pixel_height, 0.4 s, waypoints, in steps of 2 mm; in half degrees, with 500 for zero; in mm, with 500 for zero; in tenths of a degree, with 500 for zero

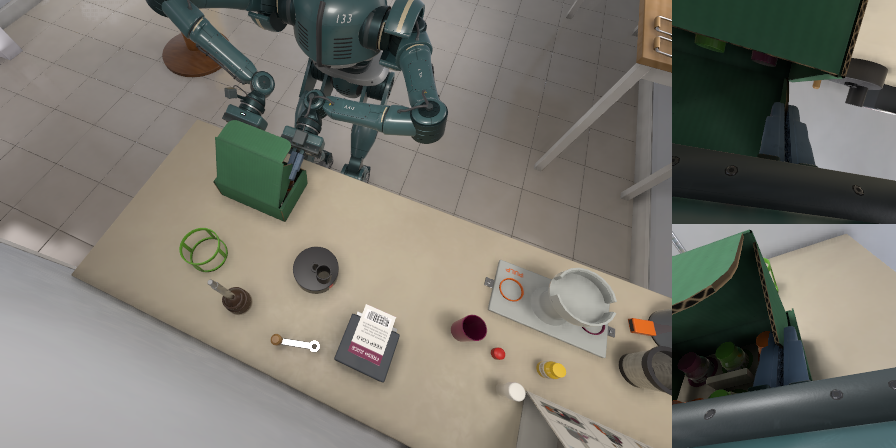R -286 717 544, -42 37 -83, -89 3 46, 2. L -115 716 469, -34 35 -87, 93 4 -35, 2. Base. Camera 1612, 1 91 41, 100 -1 0

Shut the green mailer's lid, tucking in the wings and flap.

R231151447498500501502 L289174447499500500502 B500500500
